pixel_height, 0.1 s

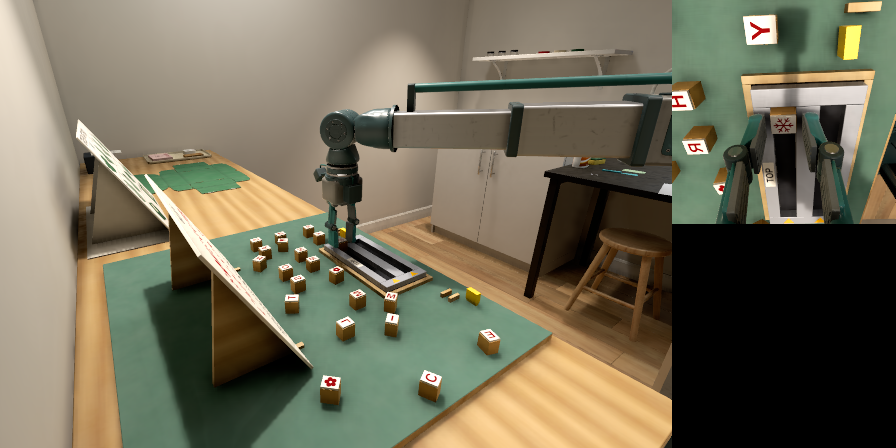R 12 316 697, 0 100 0, 83 0 55, 32. Base. Camera 370, 0 38 93, 100 1 0

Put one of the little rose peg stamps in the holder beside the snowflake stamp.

R341231067500499500500 B500500500
